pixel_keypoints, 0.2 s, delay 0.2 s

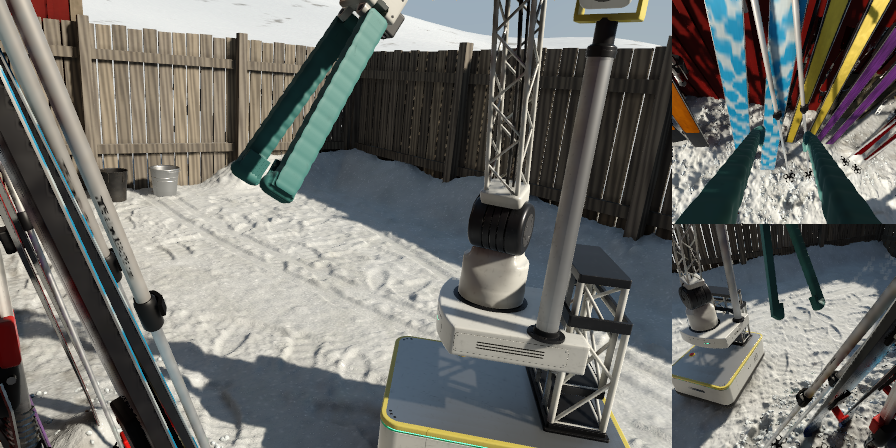R -98 -68 695, -52 85 -4, -47 -25 85, 100. Camera 1153, 6 -96 -27

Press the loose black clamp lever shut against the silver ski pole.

done
